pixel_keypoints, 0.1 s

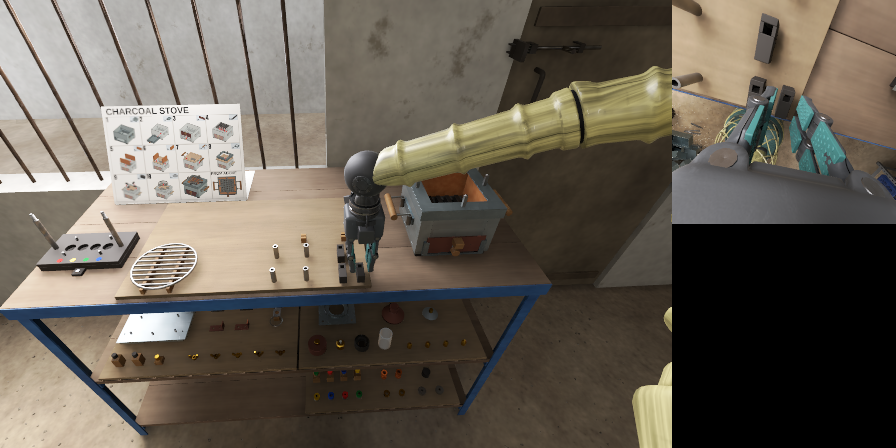R 58 83 762, 0 77 63, 100 -4 5, 29. Base. Head -9 39. Camera 617, 0 -77 -64

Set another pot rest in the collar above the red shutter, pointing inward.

R526504520513562519533561519 E501500
